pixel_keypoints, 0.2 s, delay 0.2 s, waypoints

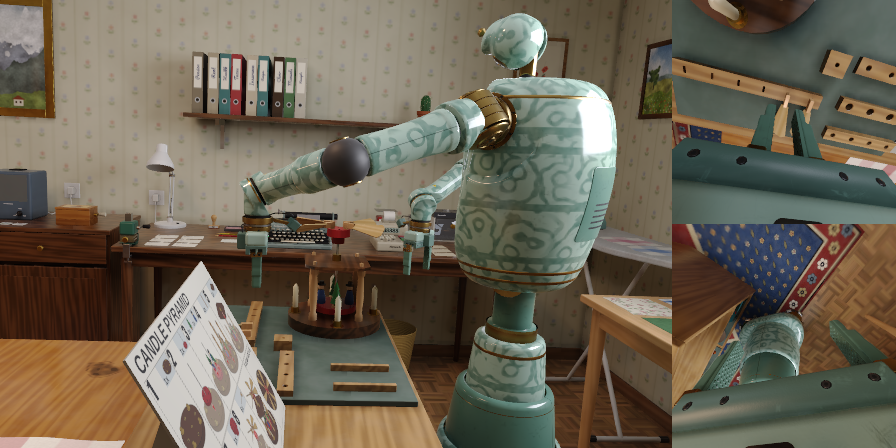R 257 140 1769, -6 99 15, 62 -8 78, 110. L -185 132 1297, -4 99 16, 9 16 -98, 22. Base. Camera 483, 5 -99 -15

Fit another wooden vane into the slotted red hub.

R582509500568569500589560500 L413551501411630498413621503
